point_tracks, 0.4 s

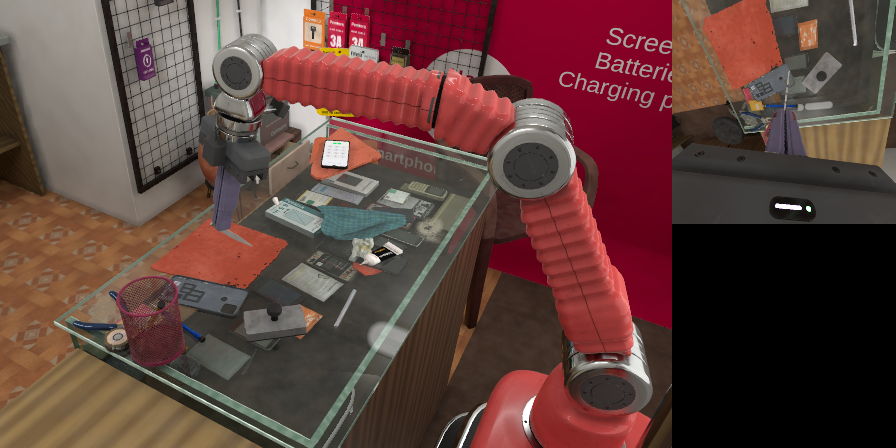R -191 -6 953, -24 79 56, 62 57 -54, 2. Camera 772, 4 -82 -58
0: (230.9, 158.2, 0.886)
1: (217.6, 216.1, 0.959)
2: (224.3, 223.4, 0.947)

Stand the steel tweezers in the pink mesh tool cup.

0: (196.6, 147.5, 0.851)
1: (156.8, 209.7, 0.885)
2: (161.1, 216.5, 0.872)
